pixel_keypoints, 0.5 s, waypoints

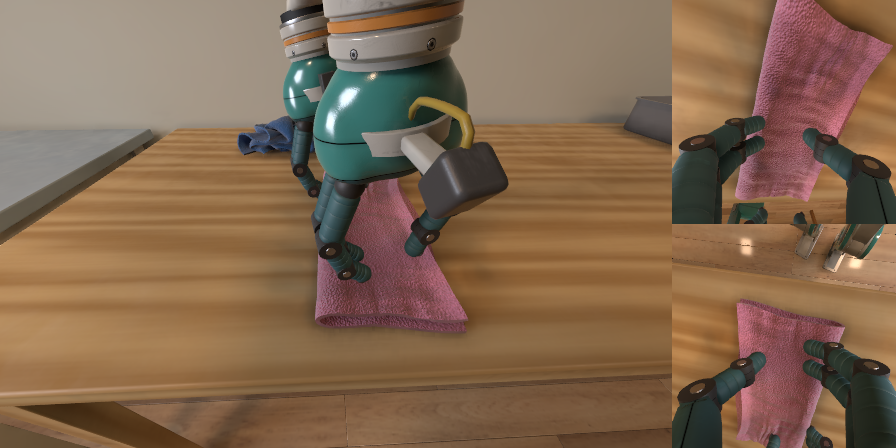R 46 24 215, 13 73 67, -96 25 -8, 37, tips 0 -27 145, 12 27 146, -12 27 147. L 9 -57 328, 20 79 58, 95 -29 8, 38, tips 0 28 146, 12 -27 146, -12 -27 146. Base. Head 14 39. Camera 229, 0 -78 -63

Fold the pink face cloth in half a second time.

R644254861614430776589459675t500500500i500500500m500500500 L475267623505391646477414579t500501500i500500500m500500500 B500500500 E500500
